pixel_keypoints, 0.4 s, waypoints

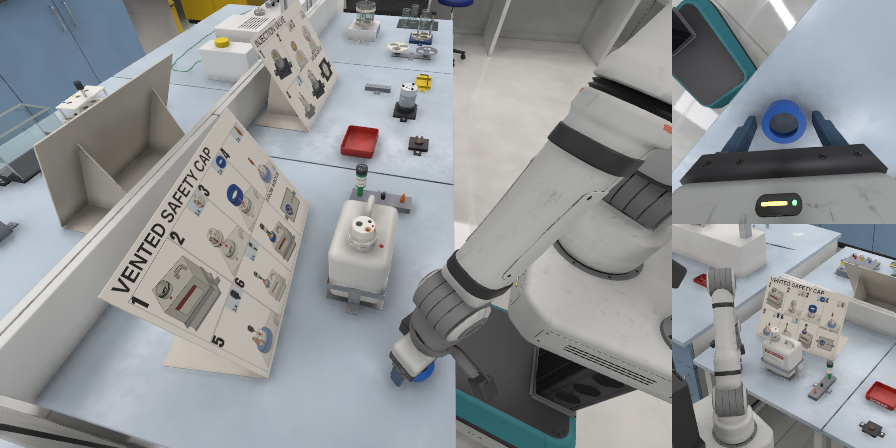R 140 242 544, 1 66 75, -81 45 -38, 80. Base. Camera 582, 0 -65 -76

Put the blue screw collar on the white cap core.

R594665500590689486567720515 B500500500
